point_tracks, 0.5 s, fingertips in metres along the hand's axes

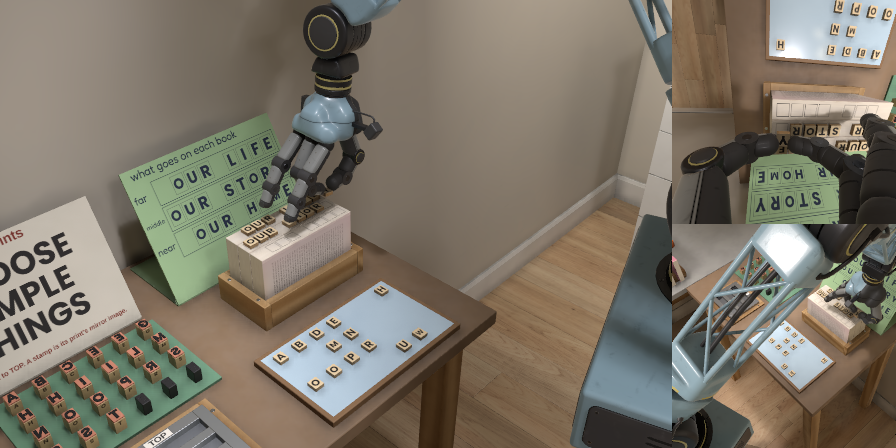R -19 -58 1290, -8 88 47, -70 29 -65, 10, tips 0 -18 158, 30 105 171, 0 14 160, -30 105 170. Camera 1608, -2 -83 -56
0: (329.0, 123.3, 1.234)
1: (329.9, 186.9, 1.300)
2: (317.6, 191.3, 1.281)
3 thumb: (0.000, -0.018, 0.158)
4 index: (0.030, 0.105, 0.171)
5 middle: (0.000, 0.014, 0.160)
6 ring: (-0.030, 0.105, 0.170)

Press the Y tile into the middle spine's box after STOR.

0: (328.9, 130.9, 1.239)
1: (327.7, 194.5, 1.302)
2: (319.5, 197.6, 1.289)
3 thumb: (0.000, -0.017, 0.157)
5 middle: (0.000, 0.011, 0.158)
6 ring: (-0.030, 0.106, 0.170)
